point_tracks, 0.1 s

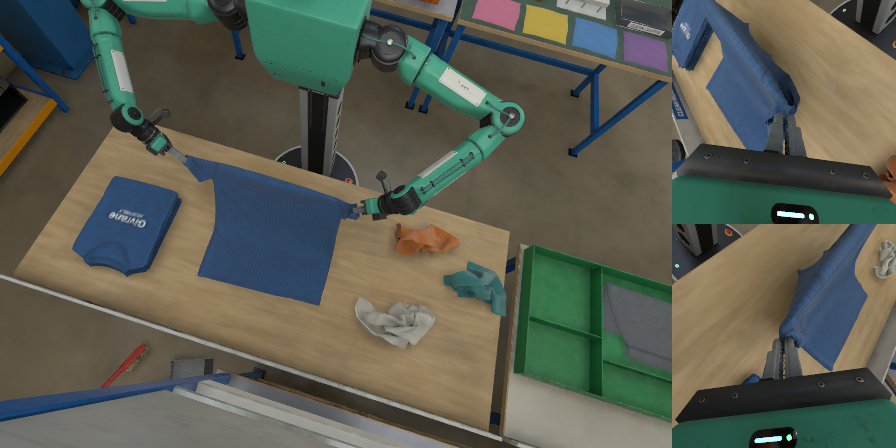R -539 -230 1214, 52 47 71, 53 47 -70, 4. L 74 -46 1183, -64 12 76, 75 -8 65, 4. Base. Camera 2123, 8 -37 -93
0: (151.8, 135.8, 1.128)
1: (181.8, 156.6, 1.222)
2: (183.3, 158.9, 1.205)
10: (382.6, 203.9, 1.092)
11: (359.0, 209.3, 1.191)
12: (354.0, 209.7, 1.175)
base: (0.000, 0.000, 0.000)

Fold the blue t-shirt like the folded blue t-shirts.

0: (156.9, 127.3, 1.146)
1: (186.8, 147.8, 1.239)
2: (188.4, 150.0, 1.222)
10: (386.0, 195.3, 1.109)
11: (361.5, 200.6, 1.205)
12: (357.5, 200.8, 1.192)
